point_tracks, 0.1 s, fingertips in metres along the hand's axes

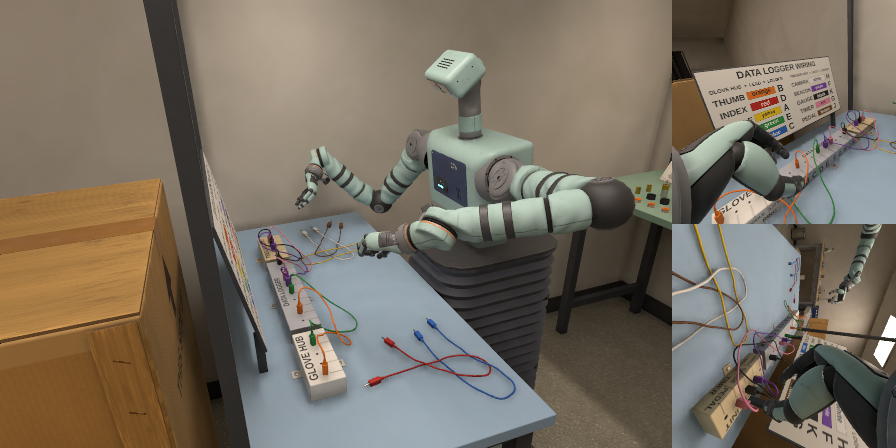R -129 -68 1565, -63 77 7, 31 32 -90, 16, tips 12 19 104, 12 59 106, 5 36 62. L 80 70 1020, -16 48 87, 99 13 11, 17, tips 13 -19 104, 12 -60 105, 5 -36 63. Base. Camera 1535, -5 -91 -40
0: (319.8, 177.0, 1.557)
1: (297.2, 202.2, 1.581)
2: (299.6, 205.2, 1.549)
3 thumb: (0.012, 0.019, 0.104)
4 index: (0.012, 0.059, 0.106)
5 middle: (0.005, 0.036, 0.062)
10: (383.1, 229.1, 0.916)
11: (377.8, 254.3, 1.022)
12: (362.1, 252.4, 1.018)
13 thumb: (0.013, -0.019, 0.104)
14 index: (0.012, -0.060, 0.105)
15 middle: (0.005, -0.036, 0.063)
base: (0.000, 0.000, 0.000)

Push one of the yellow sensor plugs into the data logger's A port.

0: (320.9, 176.5, 1.551)
1: (299.1, 202.4, 1.577)
2: (301.4, 205.3, 1.546)
3 thumb: (0.012, 0.021, 0.104)
4 index: (0.012, 0.058, 0.105)
5 middle: (0.005, 0.037, 0.062)
10: (383.6, 230.0, 0.914)
11: (378.2, 255.2, 1.020)
12: (362.5, 253.2, 1.016)
13 thumb: (0.014, -0.018, 0.104)
15 middle: (0.005, -0.036, 0.062)
